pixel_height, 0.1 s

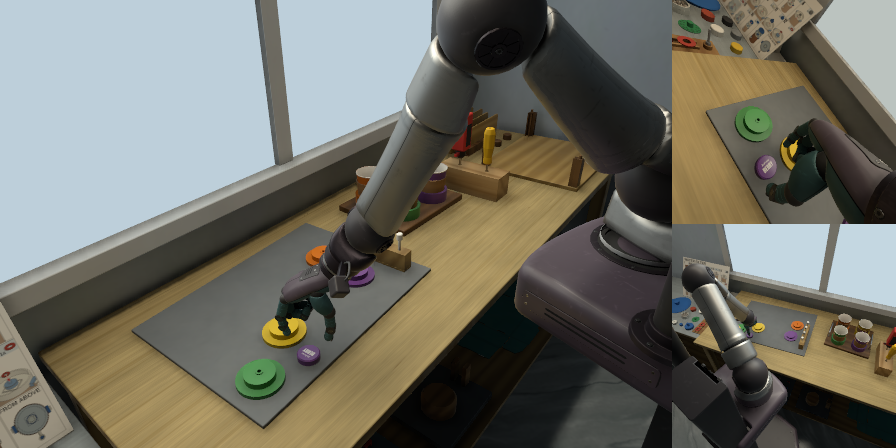R -81 576 648, 1 100 0, -97 1 22, 40, tips 15 9 125, 14 85 126, 7 44 74, -10 40 66, -21 39 60. Base. Camera 645, -3 49 87, 100 5 0

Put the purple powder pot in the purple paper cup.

R306340049500500500501t501500500i500500500m500500499r500500500l500500500 B500500500
